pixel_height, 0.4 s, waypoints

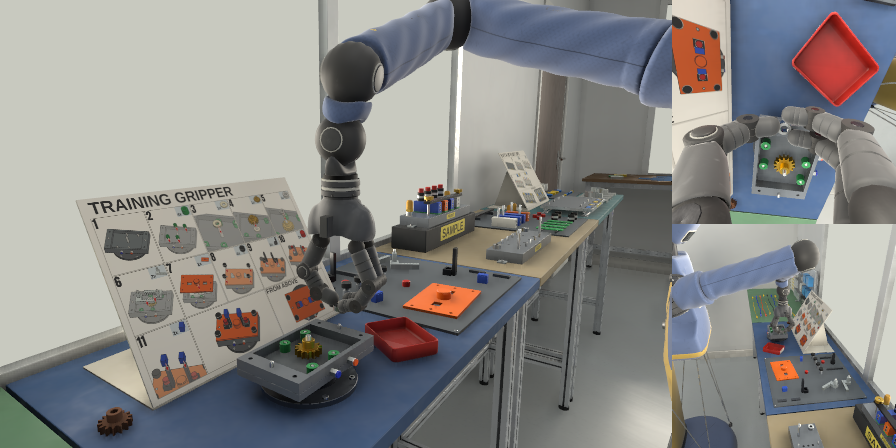R 5 267 701, -1 100 0, 85 1 -52, 5, tips 0 -16 159, 15 7 160, -15 16 161. Base. Camera 342, 0 19 98, 100 1 0

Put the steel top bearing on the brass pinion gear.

R314317083499500499497t500502499i500500500m500497499 B500500500
